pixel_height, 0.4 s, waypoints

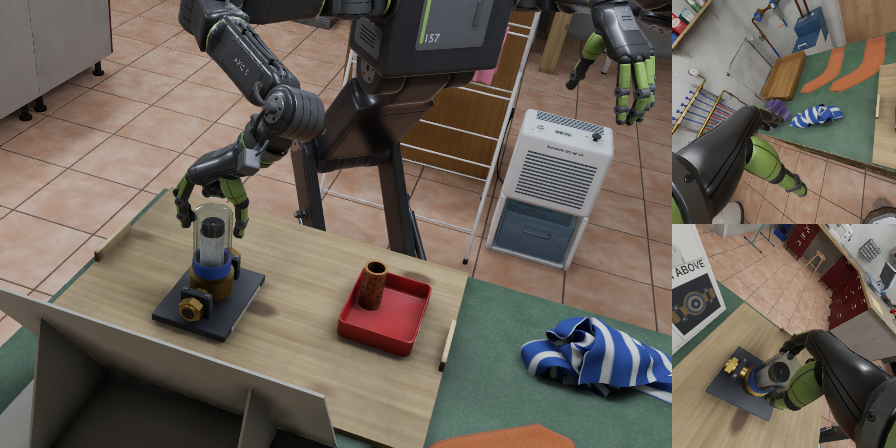R -104 614 843, 2 100 -2, -96 2 29, 63, tips 15 7 125, 24 86 126, 6 86 125, -10 40 62, -22 40 55. L 455 414 990, 0 100 0, -43 0 90, 96, tips 15 12 123, 21 -106 124, 4 -106 125, -13 -107 122, -28 -104 102. Base. Camera 777, 7 57 82, 99 -12 0

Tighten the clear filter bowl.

R213222163498397500499t500500500i500500500m500500500r500500503l501499504 L597098363 B500500500
